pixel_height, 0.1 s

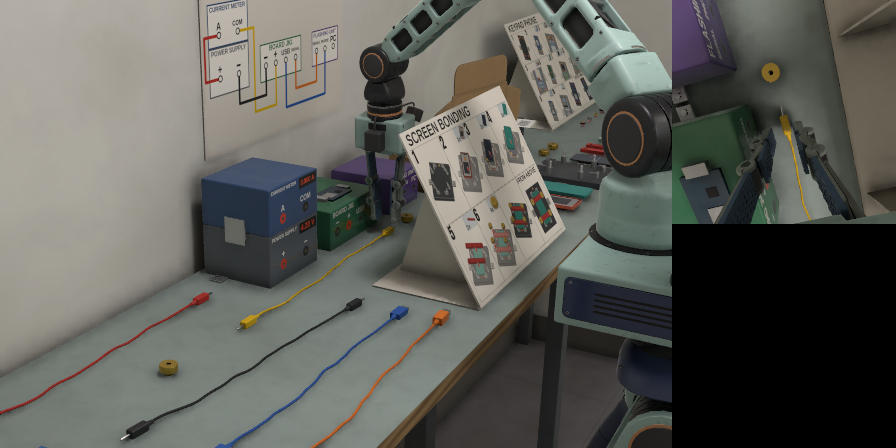R 95 607 1772, 3 100 6, 87 0 -50, 27. Base. Camera 659, 0 34 94, 100 0 0

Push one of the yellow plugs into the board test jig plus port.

R386211046 B500500500
